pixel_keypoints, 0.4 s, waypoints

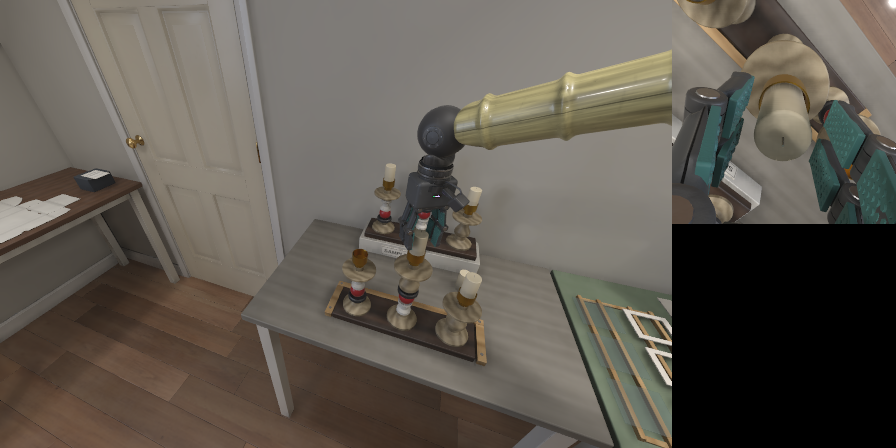R 189 26 612, 0 82 58, -98 10 -14, 52. Base. Camera 695, 0 -82 -58

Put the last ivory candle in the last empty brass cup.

R616361403618446416586451414 B500500500
